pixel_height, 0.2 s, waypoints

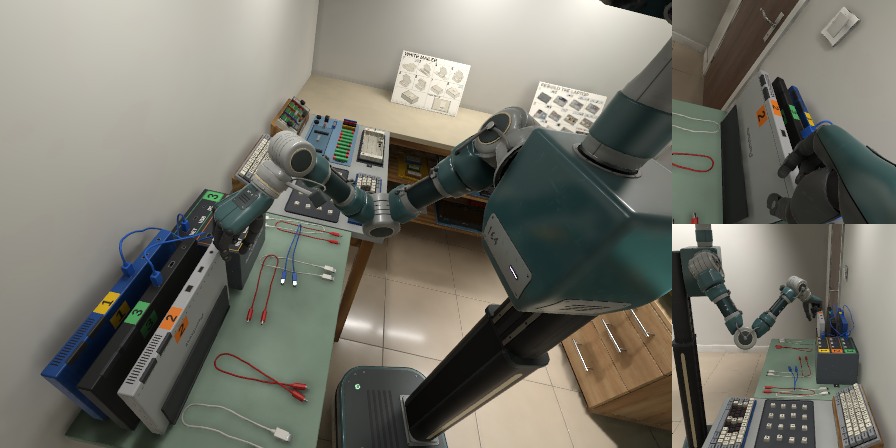R -119 485 406, -15 99 -8, -68 -16 -72, 9, tips 15 30 125, 15 64 125, 6 43 74, -10 40 66, -21 39 59. Base. Camera 716, 11 68 73, 99 -16 0

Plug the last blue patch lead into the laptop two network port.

R247251211491513491499t500501500i500500500m500500501r500500500l500500500 B500500500
